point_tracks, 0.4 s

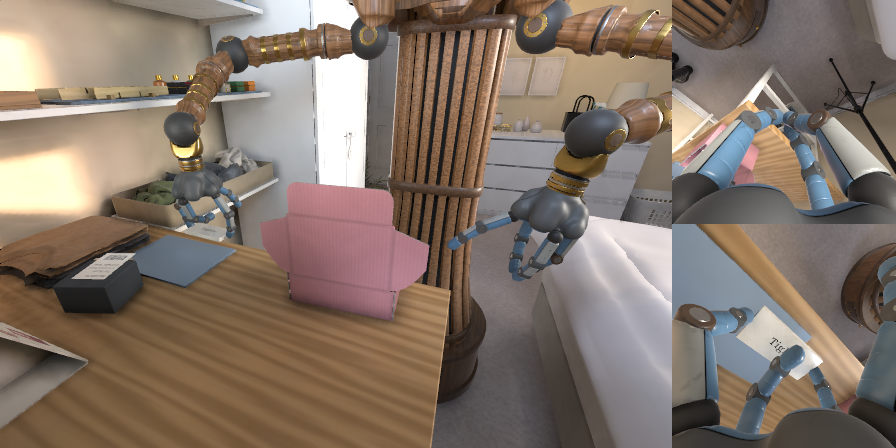R -374 10 910, 3 88 48, 92 15 -35, 123, tips 0 -68 178, 140 0 161, 0 75 180, 20 0 143. L 382 95 651, -19 87 46, 95 27 -13, 131, tips 0 10 179, 13 0 181, 0 -140 160, -13 0 181. Base. Camera 1235, -1 -91 -42
0: (197.4, 188.4, 0.852)
1: (188.8, 222.8, 0.935)
2: (227.1, 230.5, 0.885)
3: (0.000, -0.068, 0.178)
4: (0.140, 0.000, 0.161)
5: (0.000, 0.075, 0.180)
6: (0.020, 0.000, 0.143)
10: (545.5, 217.9, 0.596)
11: (554.5, 278.7, 0.641)
12: (480.5, 257.8, 0.660)
13: (0.000, 0.010, 0.179)
14: (0.013, 0.000, 0.181)
15: (0.000, -0.140, 0.160)
16: (-0.013, 0.000, 0.181)
base: (0.000, 0.000, 0.000)

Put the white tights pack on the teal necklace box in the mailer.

0: (222.6, 181.1, 0.815)
1: (213.2, 218.4, 0.893)
2: (250.7, 224.8, 0.849)
3: (0.000, -0.055, 0.177)
5: (-0.001, 0.058, 0.179)
10: (545.5, 218.1, 0.596)
11: (554.4, 278.8, 0.641)
12: (480.7, 257.9, 0.660)
14: (0.010, 0.000, 0.179)
16: (-0.010, 0.000, 0.179)
